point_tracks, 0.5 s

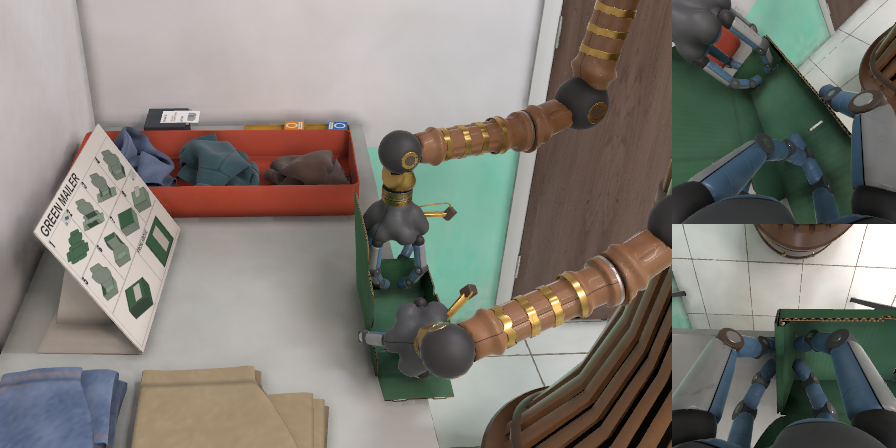R 114 106 1625, -2 85 52, -62 40 -67, 32, tips 0 -24 174, 29 3 175, 4 28 175, -23 -1 173. L 132 197 1447, -11 3 99, 99 -4 12, 138, tips 0 79 183, -28 -1 148, -3 -79 186, -23 0 178. Base. Camera 976, 2 -85 -53
0: (393.9, 224.8, 1.563)
1: (397.7, 268.9, 1.643)
2: (383.1, 280.1, 1.608)
3: (0.000, -0.024, 0.174)
4: (0.029, 0.003, 0.175)
5: (0.004, 0.028, 0.175)
6: (-0.023, -0.001, 0.173)
10: (421.9, 337.7, 1.328)
11: (449.3, 328.2, 1.456)
12: (364.7, 333.0, 1.438)
13: (0.000, 0.079, 0.183)
14: (-0.028, -0.001, 0.148)
15: (-0.003, -0.079, 0.186)
16: (-0.023, 0.000, 0.178)
base: (0.000, 0.000, 0.000)

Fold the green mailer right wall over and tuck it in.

0: (394.0, 226.0, 1.566)
1: (394.1, 272.4, 1.638)
2: (387.2, 277.8, 1.622)
3: (0.000, -0.015, 0.170)
4: (0.011, 0.000, 0.167)
5: (0.000, 0.010, 0.166)
6: (-0.009, 0.000, 0.166)
10: (423.1, 341.4, 1.332)
11: (446.6, 330.5, 1.459)
12: (370.1, 335.2, 1.443)
13: (0.000, 0.077, 0.183)
14: (-0.029, -0.002, 0.148)
15: (-0.004, -0.074, 0.187)
16: (-0.040, 0.002, 0.183)
